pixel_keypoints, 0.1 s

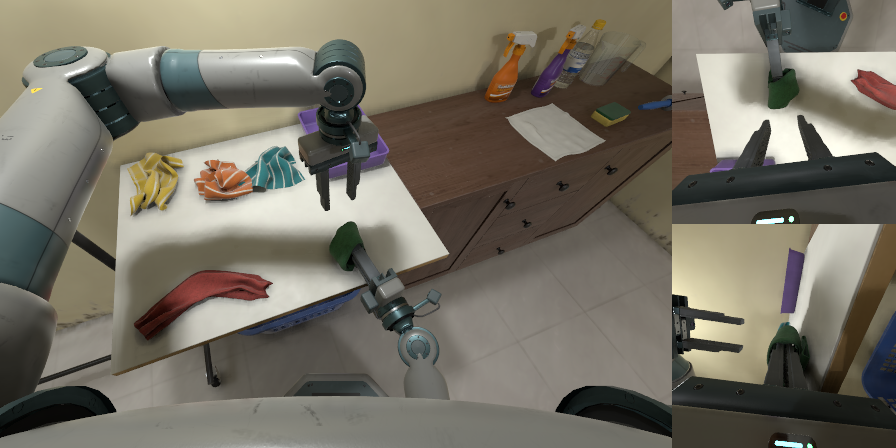R 32 42 676, -46 -73 50, 0 56 83, 4. L 5 -54 616, 0 56 83, -88 39 -27, 50. Base. Head 0 56. Camera 1446, 0 -56 -83

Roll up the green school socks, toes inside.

R540592500512524504512530495 L502396503486470502516451502 B500500500 E500500
